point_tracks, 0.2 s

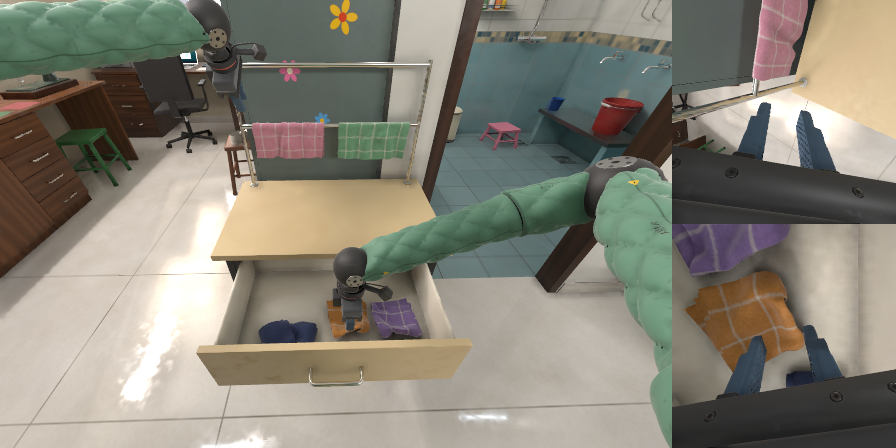R 36 256 741, 0 77 64, 3 64 -77, 40. L -255 -330 733, -2 28 96, 2 96 -28, 28. Base. Head 0 39. Camera 1362, 0 -77 -64
0: (350.0, 290.0, 0.664)
1: (347.6, 307.4, 0.764)
2: (349.1, 327.2, 0.718)
10: (223.3, 62.5, 0.618)
11: (239.4, 107.7, 0.726)
12: (240.8, 92.8, 0.740)
base: (0.000, 0.000, 0.000)
head: (0.002, 0.680)

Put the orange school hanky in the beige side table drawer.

0: (349.4, 295.9, 0.679)
1: (347.1, 312.5, 0.778)
2: (348.5, 332.2, 0.732)
10: (223.3, 62.5, 0.618)
11: (239.4, 107.7, 0.727)
12: (240.8, 92.7, 0.740)
